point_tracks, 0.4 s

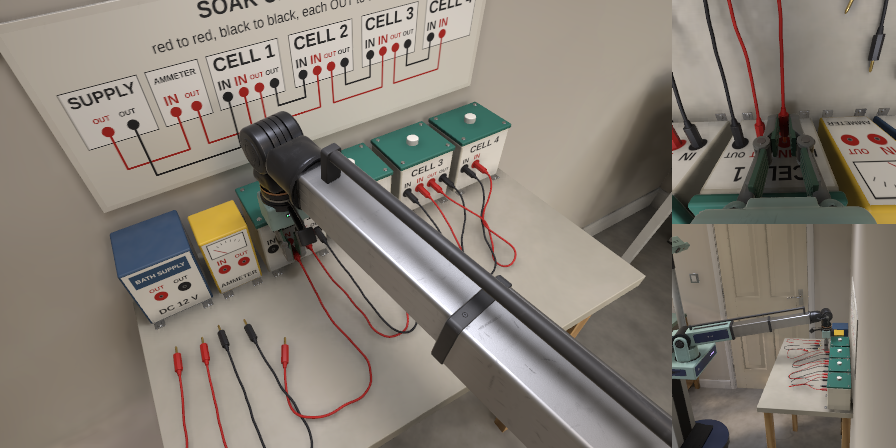R -76 45 739, 6 70 71, -88 37 -29, 11. Base. Camera 629, -6 -70 -72
0: (282.9, 198.5, 0.653)
1: (300.7, 244.6, 0.744)
2: (284.7, 251.5, 0.735)
base: (0.000, 0.000, 0.000)

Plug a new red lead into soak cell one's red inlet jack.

0: (279.7, 193.9, 0.661)
1: (294.7, 241.2, 0.750)
2: (284.6, 245.4, 0.744)
